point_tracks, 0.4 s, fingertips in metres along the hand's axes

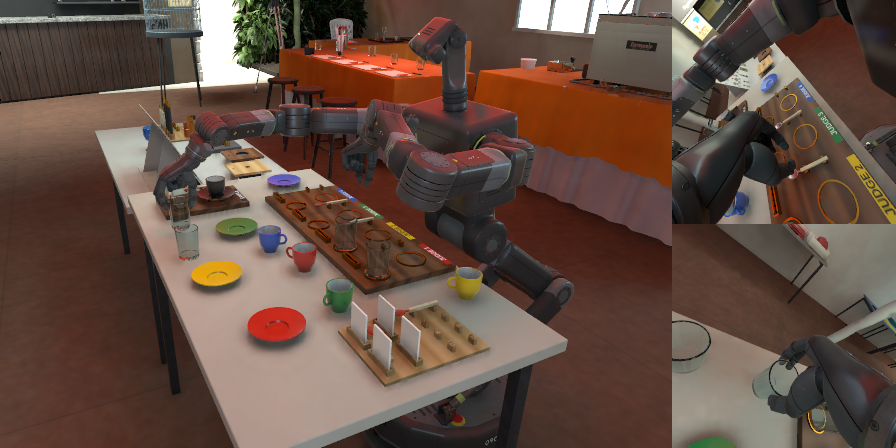R -423 -55 1425, -2 91 41, -97 8 -22, 49, tips 15 14 124, 24 78 125, 6 78 125, -10 41 57, -22 41 52. L 73 -118 1425, -1 92 40, 49 36 -80, 8, tips 15 -31 124, 15 -63 126, 6 -44 74, -10 -40 66, -21 -39 59. Base. Camera 622, 1 -91 -40
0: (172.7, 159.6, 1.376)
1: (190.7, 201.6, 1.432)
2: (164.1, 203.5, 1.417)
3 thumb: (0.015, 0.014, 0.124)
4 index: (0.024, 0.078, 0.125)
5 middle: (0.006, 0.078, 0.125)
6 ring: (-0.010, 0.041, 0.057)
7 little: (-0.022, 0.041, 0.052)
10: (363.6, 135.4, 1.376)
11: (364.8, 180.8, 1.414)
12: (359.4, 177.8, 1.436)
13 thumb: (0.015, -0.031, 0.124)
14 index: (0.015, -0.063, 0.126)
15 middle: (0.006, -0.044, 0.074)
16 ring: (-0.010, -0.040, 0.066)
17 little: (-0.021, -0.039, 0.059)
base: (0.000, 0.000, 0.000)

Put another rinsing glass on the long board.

0: (205.7, 147.6, 1.406)
1: (219.0, 188.7, 1.466)
2: (199.4, 191.3, 1.444)
3 thumb: (0.015, 0.026, 0.122)
4 index: (0.023, 0.071, 0.125)
5 middle: (0.006, 0.072, 0.123)
6 ring: (-0.010, 0.042, 0.056)
7 little: (-0.021, 0.041, 0.051)
10: (363.8, 135.3, 1.377)
11: (364.9, 180.6, 1.414)
12: (359.5, 177.6, 1.437)
13 thumb: (0.016, -0.031, 0.124)
16 ring: (-0.010, -0.041, 0.065)
17 little: (-0.021, -0.040, 0.059)
